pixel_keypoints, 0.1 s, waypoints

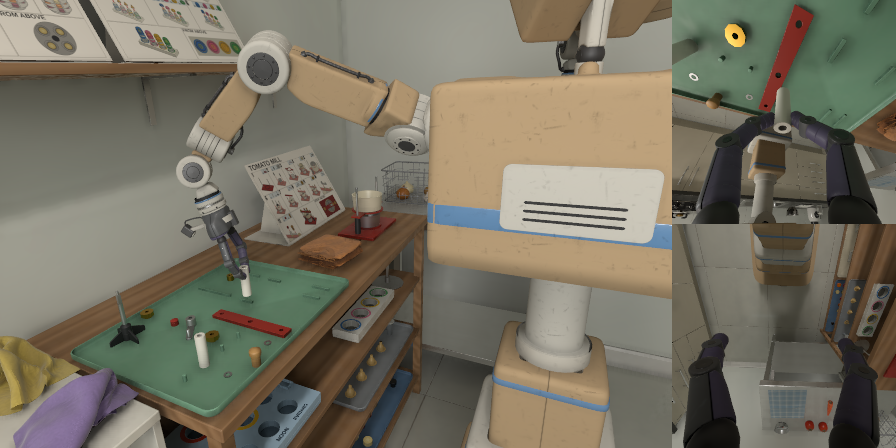R 511 -148 929, 5 94 32, -88 -11 46, 126, tips 0 -74 146, 0 74 147. L -202 102 917, 36 89 28, 6 -32 94, 13, tips 0 14 146, 0 -16 146. Base. Camera 518, -5 -94 -33

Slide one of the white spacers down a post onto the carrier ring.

R735315500767401500692397500t500500500i500500500 L390481524414550517411556530t500486494i500521491 B500500500
